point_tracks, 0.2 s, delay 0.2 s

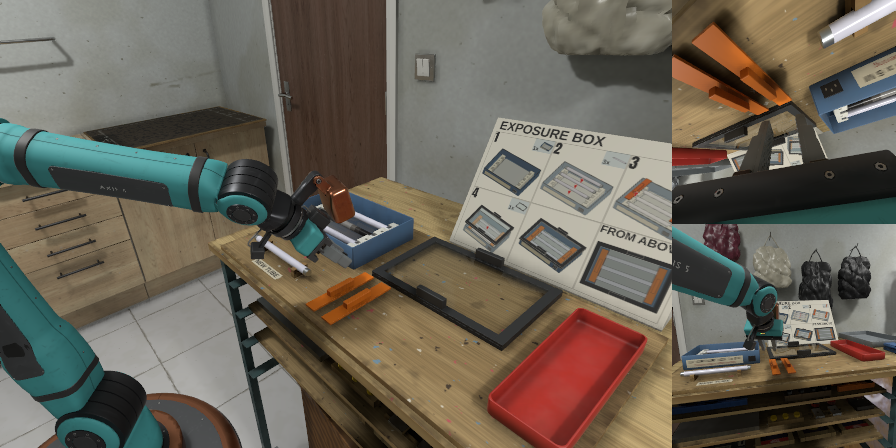R 7 60 775, 65 49 58, -38 -45 81, 29. Base. Camera 498, -6 -89 -46
0: (293.8, 223.7, 0.706)
1: (344.0, 261.5, 0.755)
2: (334.1, 248.2, 0.795)
base: (0.000, 0.000, 0.000)

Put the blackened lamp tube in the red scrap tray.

0: (294.8, 198.2, 0.771)
1: (340.6, 240.8, 0.801)
2: (339.2, 226.9, 0.841)
